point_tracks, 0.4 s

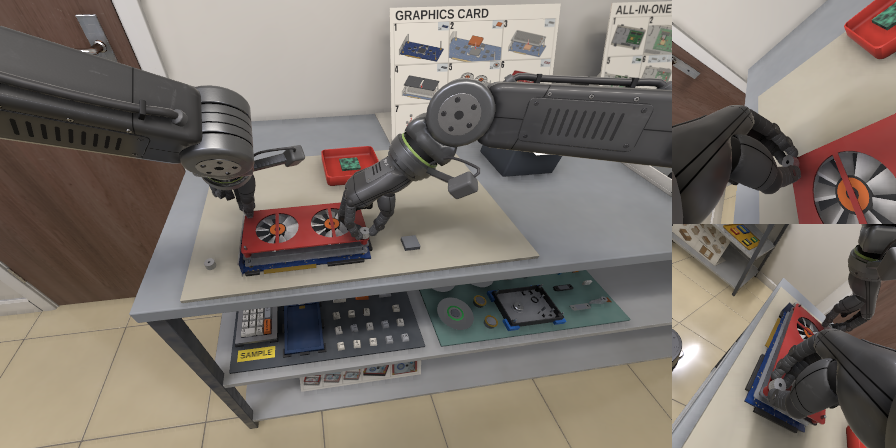R 46 9 444, 2 71 70, -100 2 1, 8, tips 13 30 104, 20 50 105, 5 51 104, -9 34 51, -17 33 47. L -144 -26 479, 0 72 69, 40 64 -66, 8, tips 13 -29 104, 20 -49 106, 5 -50 105, -8 -34 51, -17 -33 46. Base. Camera 386, 0 -71 -71
0: (370.2, 161.2, 0.360)
1: (374.3, 228.9, 0.444)
2: (356.0, 229.3, 0.444)
3: (0.013, 0.030, 0.104)
4: (0.020, 0.050, 0.105)
5: (0.005, 0.051, 0.104)
6: (-0.009, 0.034, 0.051)
7: (-0.017, 0.033, 0.047)
10: (228.1, 139.5, 0.396)
11: (248.5, 212.0, 0.470)
12: (245.1, 201.9, 0.488)
13: (0.013, -0.029, 0.104)
14: (0.020, -0.049, 0.106)
15: (0.005, -0.050, 0.105)
16: (-0.008, -0.034, 0.051)
17: (-0.017, -0.033, 0.046)
base: (0.000, 0.000, 0.000)

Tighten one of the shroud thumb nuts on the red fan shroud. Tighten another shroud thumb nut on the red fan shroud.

0: (370.3, 160.4, 0.358)
1: (368.2, 232.7, 0.437)
2: (359.9, 224.9, 0.449)
3: (0.014, 0.041, 0.100)
4: (0.019, 0.045, 0.103)
5: (0.005, 0.046, 0.103)
6: (-0.008, 0.035, 0.048)
7: (-0.018, 0.033, 0.044)
10: (227.9, 138.7, 0.395)
11: (242.1, 209.5, 0.472)
12: (251.0, 202.7, 0.484)
13: (0.014, -0.042, 0.100)
14: (0.019, -0.041, 0.103)
15: (0.005, -0.044, 0.102)
16: (-0.008, -0.034, 0.049)
17: (-0.018, -0.033, 0.044)
